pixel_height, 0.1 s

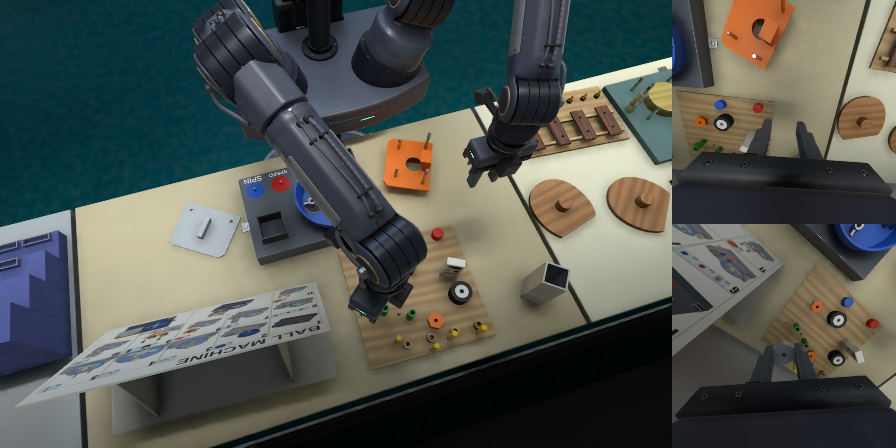R 65 713 184, 0 100 -1, 55 0 84, 28. L 286 730 431, 0 100 0, 96 0 29, 35. Base. Camera 913, 0 91 41, 100 0 0

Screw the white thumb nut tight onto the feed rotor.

R370275224501467501472 L482177183500500500500 B500500500
